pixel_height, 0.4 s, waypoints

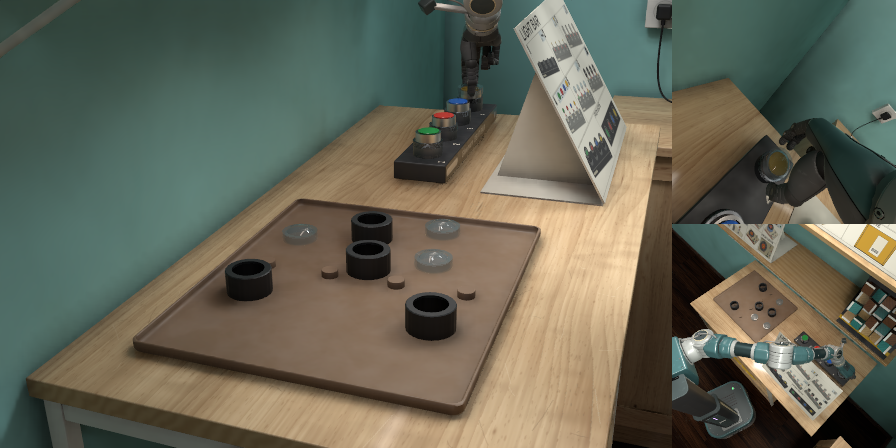R 255 408 1650, 0 100 0, 12 0 99, 59, tips 15 10 124, 24 84 126, 6 84 126, -10 40 66, -22 40 59. Base. Camera 494, -1 39 92, 100 3 0

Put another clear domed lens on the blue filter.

R464069125500491500500t500500500i500501500m500500500r500500499l501499501 B500500500
